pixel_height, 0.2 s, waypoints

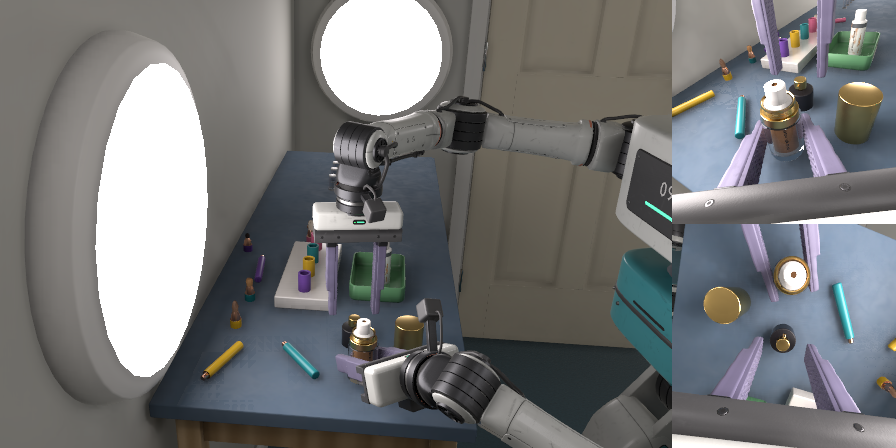R 39 520 879, 0 100 0, -100 0 -9, 55. L 46 564 798, -42 42 80, 89 0 46, 43. Base. Camera 590, 1 40 92, 100 -2 0

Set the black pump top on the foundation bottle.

R352323035500500500501 L358357026501499500490 B500500500
